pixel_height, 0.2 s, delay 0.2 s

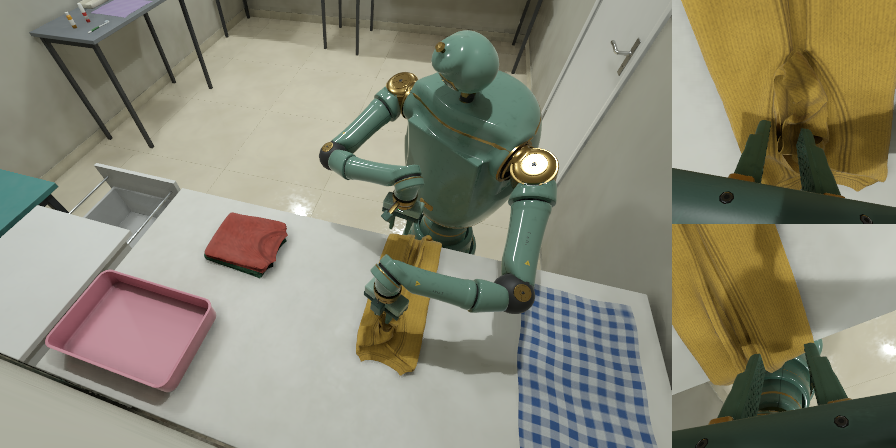R 171 862 671, 0 100 0, -88 0 47, 40. L 102 917 406, -1 100 -5, 73 -3 -69, 28. Base. Camera 964, -3 78 63, 100 3 0

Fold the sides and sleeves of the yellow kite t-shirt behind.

R399227102 L382315042500500500500 B500500500
